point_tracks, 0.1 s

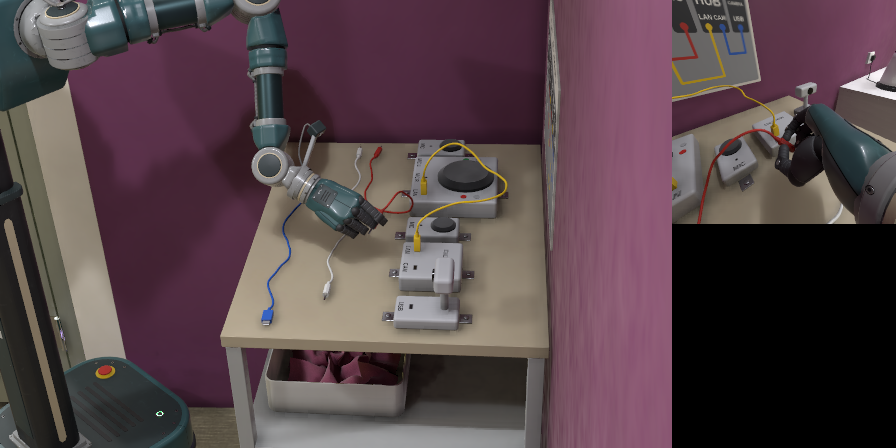R 83 -2 2049, 75 47 47, 42 22 -88, 0, tips 17 37 105, 19 56 108, 7 45 63, -10 42 56, -22 42 51. Base. Camera 1981, -6 -84 -54
0: (331.1, 190.2, 1.992)
1: (377.7, 220.5, 2.057)
2: (382.7, 222.9, 2.040)
3: (0.017, 0.037, 0.105)
4: (0.019, 0.056, 0.108)
5: (0.007, 0.045, 0.063)
6: (-0.010, 0.042, 0.056)
7: (-0.022, 0.042, 0.051)
base: (0.000, 0.000, 0.000)

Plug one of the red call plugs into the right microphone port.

0: (332.7, 185.2, 2.021)
1: (385.5, 211.0, 2.075)
2: (388.6, 214.4, 2.056)
3: (0.020, 0.056, 0.093)
4: (0.023, 0.037, 0.094)
6: (-0.010, 0.041, 0.056)
7: (-0.022, 0.041, 0.052)
